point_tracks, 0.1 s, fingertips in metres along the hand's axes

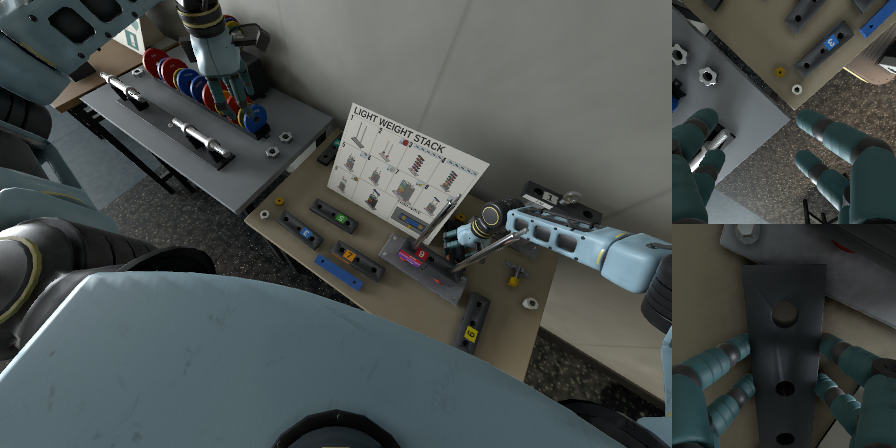R 392 82 729, -3 49 87, -98 -18 7, 43, tips 19 -29 130, 19 30 131, -19 29 131, -19 -28 131. L -199 -244 467, 0 44 90, 16 89 -43, 58, tips 19 17 131, 19 -57 131, -19 -57 131, -19 17 131. Base. Camera 712, 0 -44 -90
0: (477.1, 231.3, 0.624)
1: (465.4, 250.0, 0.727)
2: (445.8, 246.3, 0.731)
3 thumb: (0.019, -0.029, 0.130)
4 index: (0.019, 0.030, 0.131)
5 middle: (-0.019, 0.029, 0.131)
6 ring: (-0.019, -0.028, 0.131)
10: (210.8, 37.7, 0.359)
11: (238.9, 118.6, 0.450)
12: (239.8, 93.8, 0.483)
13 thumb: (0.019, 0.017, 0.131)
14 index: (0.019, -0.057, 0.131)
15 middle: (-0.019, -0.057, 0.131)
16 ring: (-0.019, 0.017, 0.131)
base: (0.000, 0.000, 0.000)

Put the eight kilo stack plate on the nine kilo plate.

0: (478.3, 230.6, 0.618)
1: (464.1, 248.8, 0.721)
2: (448.9, 246.0, 0.725)
3 thumb: (0.019, 0.004, 0.117)
4 index: (0.019, -0.018, 0.105)
5 middle: (-0.019, -0.017, 0.105)
6 ring: (-0.019, 0.017, 0.106)
10: (210.3, 37.8, 0.358)
11: (238.5, 118.7, 0.450)
12: (239.5, 93.9, 0.483)
14 index: (0.019, -0.058, 0.131)
15 middle: (-0.019, -0.058, 0.131)
